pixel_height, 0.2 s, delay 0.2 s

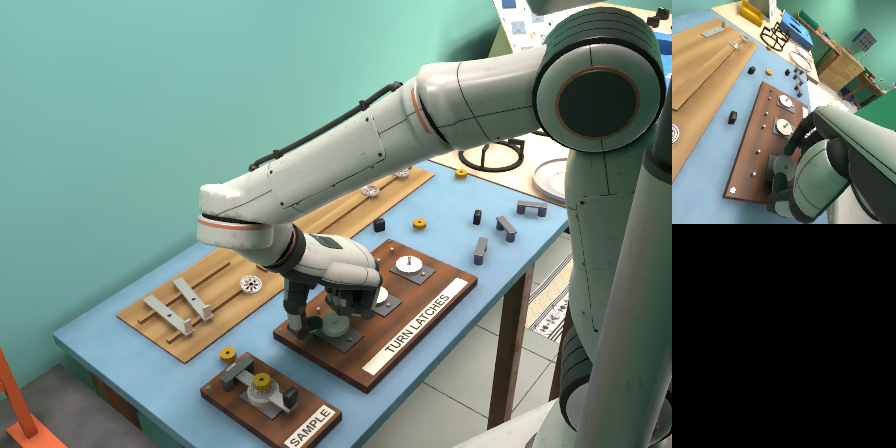R -33 700 748, 1 100 -1, 83 0 56, 19, tips 24 38 155, 24 94 157, 9 63 92, -14 60 82, -31 58 74. Base. Camera 736, -2 57 82, 100 4 0

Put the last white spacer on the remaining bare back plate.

R333327027500500500485t500504499i500496498m500501500r499500499l501500500 B500500500
